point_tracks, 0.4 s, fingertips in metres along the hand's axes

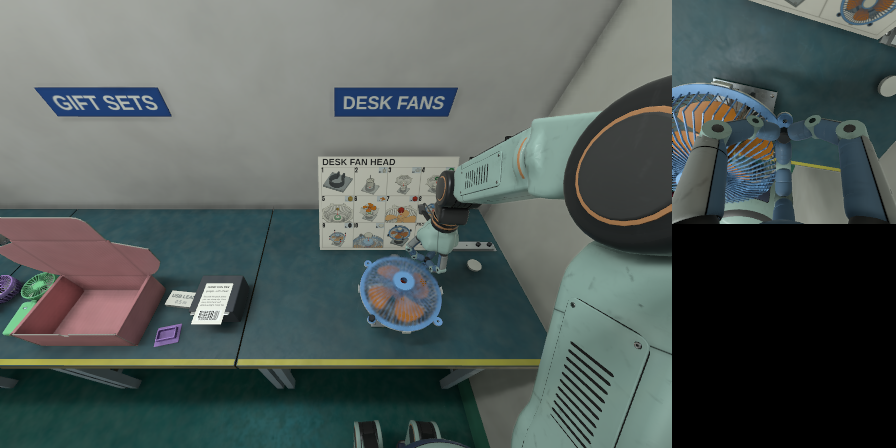R 247 102 674, 0 68 74, 96 21 -20, 10, tips 0 -13 132, 12 7 132, -11 6 132. Base. Camera 708, 0 -67 -74
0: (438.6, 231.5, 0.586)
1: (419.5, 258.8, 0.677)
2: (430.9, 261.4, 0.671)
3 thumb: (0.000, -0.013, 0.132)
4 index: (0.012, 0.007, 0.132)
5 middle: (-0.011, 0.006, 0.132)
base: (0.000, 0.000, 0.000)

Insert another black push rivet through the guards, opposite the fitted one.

0: (437.1, 234.1, 0.596)
1: (420.4, 261.1, 0.687)
2: (427.8, 262.8, 0.683)
3 thumb: (0.000, -0.010, 0.129)
4 index: (0.006, 0.004, 0.128)
5 middle: (-0.005, 0.002, 0.128)
